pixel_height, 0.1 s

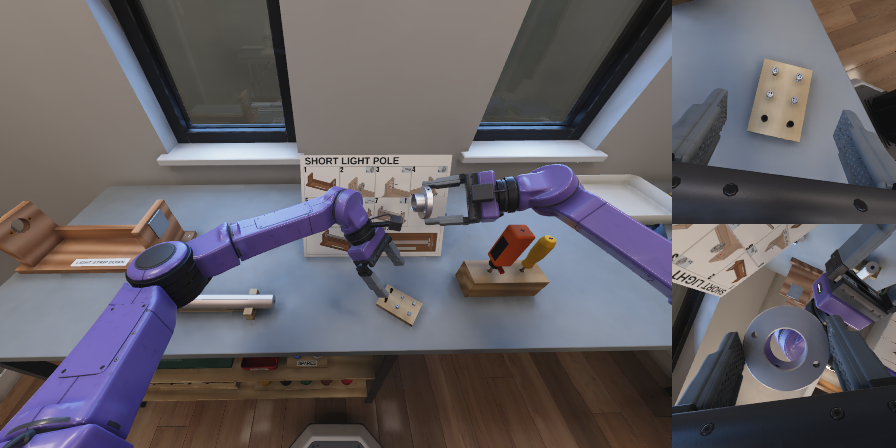R 205 345 409, -90 35 25, 0 57 -82, 71. L 129 500 324, 55 76 -34, -52 -1 -86, 92. Base. Head 0 45. Camera 604, 0 71 71, 100 0 0

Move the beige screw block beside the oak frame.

R429202259500500500490 L394277098501508500500 B500500500
